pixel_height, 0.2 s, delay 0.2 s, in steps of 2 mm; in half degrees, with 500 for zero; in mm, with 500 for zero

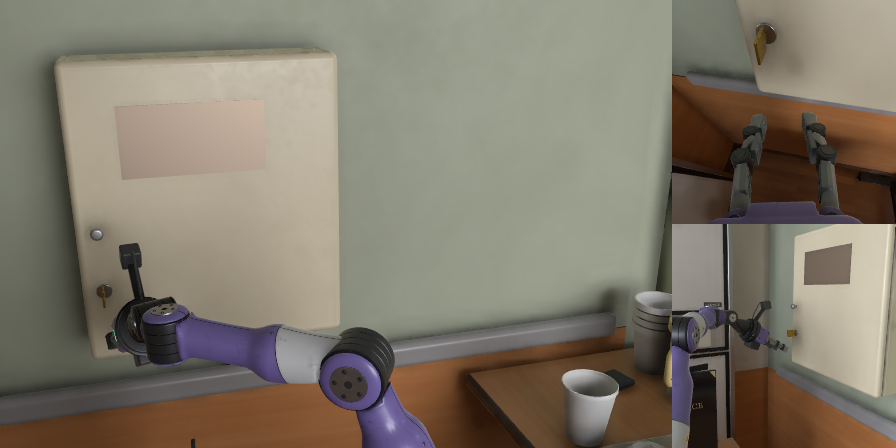R -279 444 882, -38 50 78, 89 -4 46, 36. Camera 1519, 0 31 95, 100 1 0

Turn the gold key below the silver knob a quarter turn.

R118326543527514513500
